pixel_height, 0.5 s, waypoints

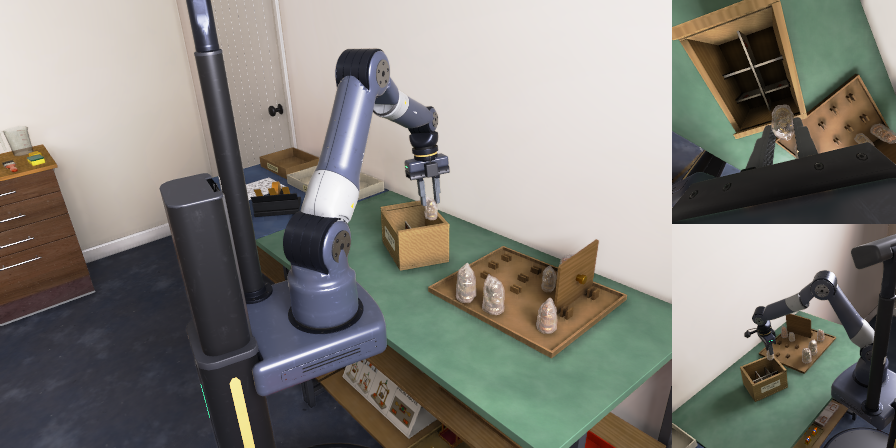R 211 589 1332, 7 99 -11, 98 -5 19, 28. Base. Camera 782, -4 43 90, 100 9 0

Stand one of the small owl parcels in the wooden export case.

R429222121500500500489
